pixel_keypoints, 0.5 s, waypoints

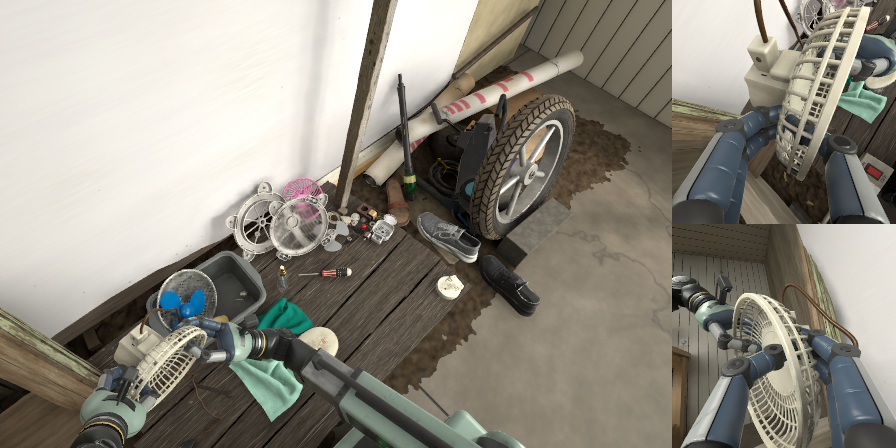R -295 225 809, -69 -22 -69, -40 -67 62, 0, tips 0 7 137, 12 17 149, -12 17 149. L -356 270 736, -22 -14 97, 87 42 26, 0, tips 0 8 144, 12 -5 145, -12 -6 146. Camera 1340, 8 -56 -82

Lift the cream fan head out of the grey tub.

R388694509343688500341677501t500519486i500467482m500466483 L299755492306727486295720484t500469478i500525486m500528482
